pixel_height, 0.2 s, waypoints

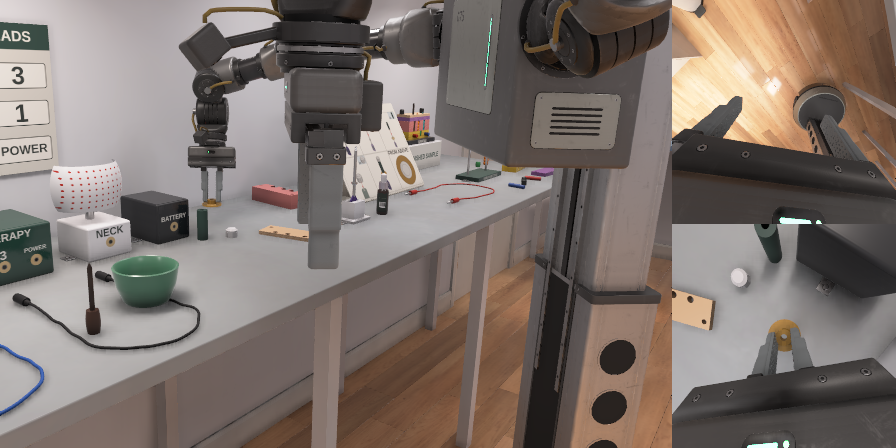R -289 334 1466, 3 96 -28, -100 1 -9, 19. L -11 127 464, 0 100 0, -12 0 99, 110. Base. Camera 403, 1 26 97, 100 -4 0

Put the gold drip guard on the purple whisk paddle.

R212183109501512499481 L316226276500500500500 B500500500
